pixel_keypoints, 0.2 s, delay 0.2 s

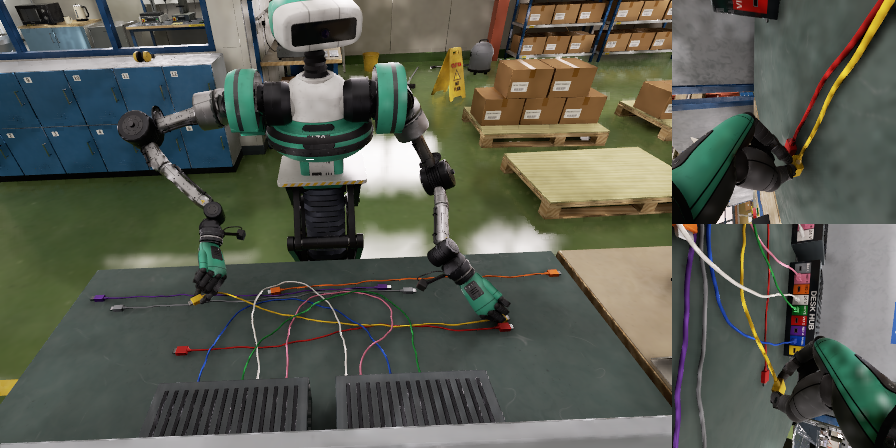R -356 188 966, -51 86 5, 66 42 -62, 7, tips 15 32 124, 16 63 126, 7 45 63, -10 44 55, -22 42 51. L 422 240 958, 73 49 47, -13 -58 80, 0, tips 15 -38 125, 16 -53 126, 6 -43 74, -10 -40 66, -21 -39 60. Base. Camera 795, -3 -81 -59

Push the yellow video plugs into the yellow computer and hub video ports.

R387547500364602497366608503t501514496i502486496m500500500r500499500l500500500 L632600487654618497662637478t501517499i499479498m500500500r500500501l500500500 B500500500
